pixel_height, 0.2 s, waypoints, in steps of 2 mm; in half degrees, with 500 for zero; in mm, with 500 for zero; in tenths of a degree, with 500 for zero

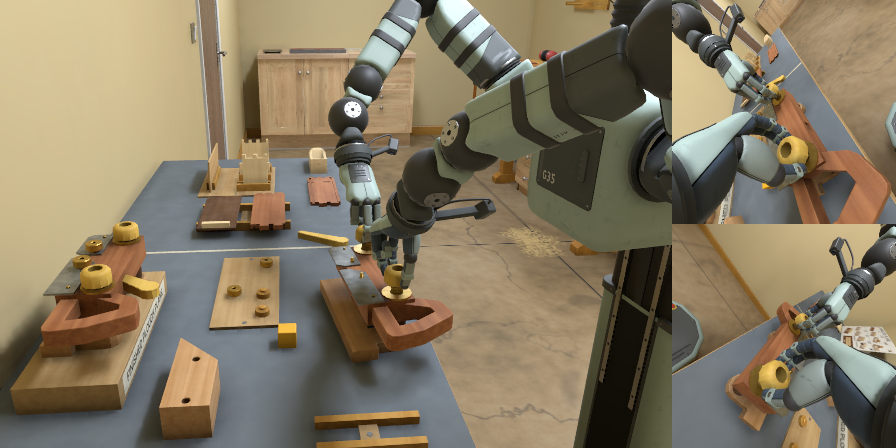R 52 377 907, -1 100 1, 20 1 -98, 32, tips 12 16 105, 20 61 105, 5 60 104, -9 36 47. L 89 378 752, 0 100 0, 38 0 -92, 32, tips 13 -16 104, 20 -62 105, 5 -61 105, -9 -36 47. Base. Camera 1357, 0 37 93, 100 0 0

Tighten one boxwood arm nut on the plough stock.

R365232490499555500485t503518497i499493499m500494498r500500501 L396274489500556500485t502482496i499509498m500508498r500500500 B500500500
